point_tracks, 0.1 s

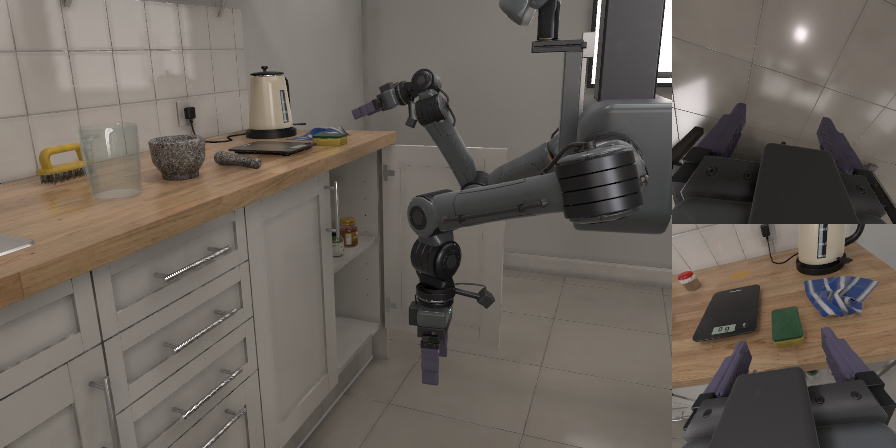R 82 -335 1738, -82 28 49, 42 -27 87, 92. L 183 256 1074, 4 96 27, 32 -27 91, 94. Base. Camera 1004, -4 -96 -28
0: (397.9, 95.0, 1.679)
1: (355.2, 112.8, 1.689)
2: (369.6, 109.0, 1.787)
10: (434.6, 302.0, 1.041)
11: (438.8, 347.6, 1.126)
12: (428.9, 377.9, 1.023)
base: (0.000, 0.000, 0.000)

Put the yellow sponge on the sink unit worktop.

done
